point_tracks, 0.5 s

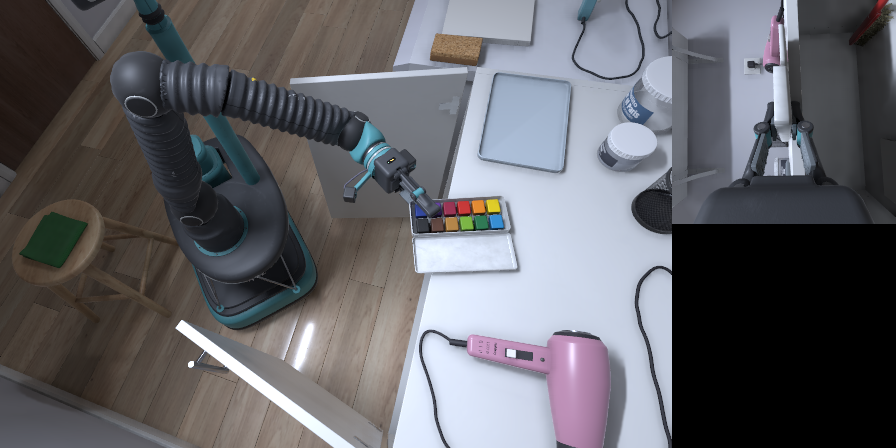R 168 -23 692, 57 72 -40, 12 41 90, 14. Camera 1442, -12 -42 -90
0: (386.7, 166.7, 0.740)
1: (429.1, 206.0, 0.676)
2: (427.3, 214.3, 0.707)

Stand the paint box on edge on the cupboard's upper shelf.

0: (364.9, 155.2, 0.723)
1: (409.4, 192.7, 0.664)
2: (408.1, 199.1, 0.681)
